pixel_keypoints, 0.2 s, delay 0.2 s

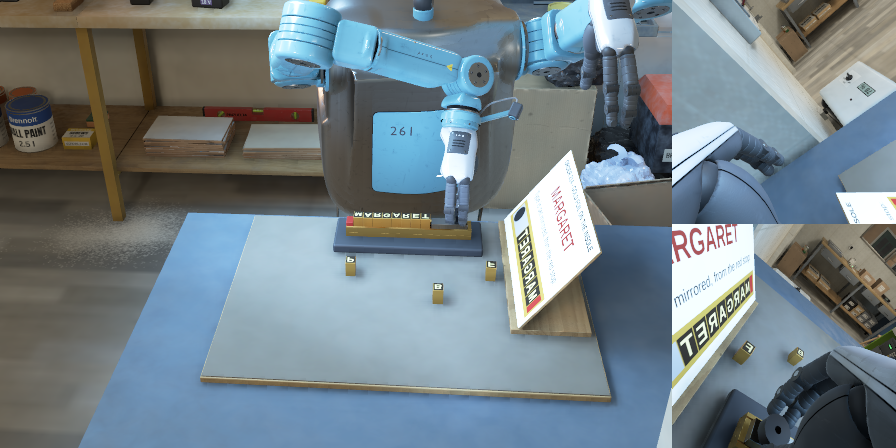R 206 -21 1415, 3 85 53, -29 51 -81, 24, tips 14 28 124, 24 66 125, 6 66 125. L 352 -166 1124, 3 85 53, -9 -53 84, 96, tips 15 12 123, 21 -106 124, 4 -106 125. Camera 816, -3 -85 -53

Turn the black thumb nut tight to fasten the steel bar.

R624385499614468503627493497t501494500i499505500m500506500 L776180500
